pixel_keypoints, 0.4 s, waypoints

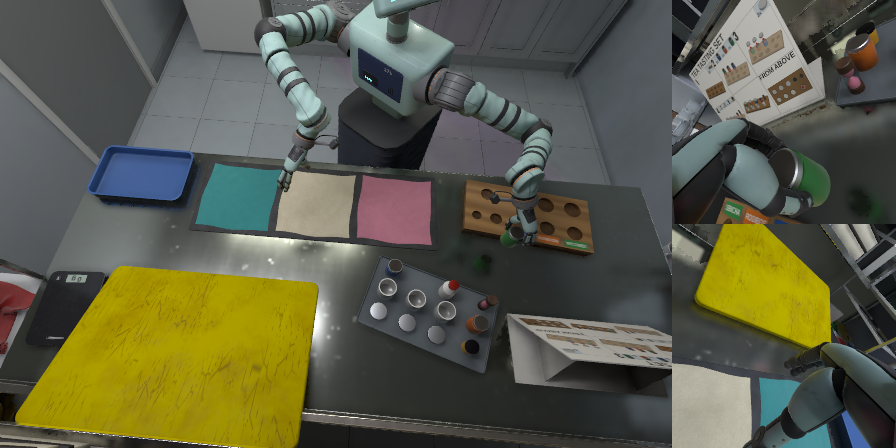R -117 -137 1024, -1 44 90, -68 66 -33, 81, tips 13 -10 103, 18 89 104, 3 90 105. L 535 33 1026, -2 44 90, -50 -78 38, 41, tips 13 -12 105, 17 -66 105, 3 -66 105. Base. Camera 1055, 1 -44 -90

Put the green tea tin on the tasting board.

R456393500472415500448446500 L746473517715493513726511518t501479496i500513498m500508498 B500500500
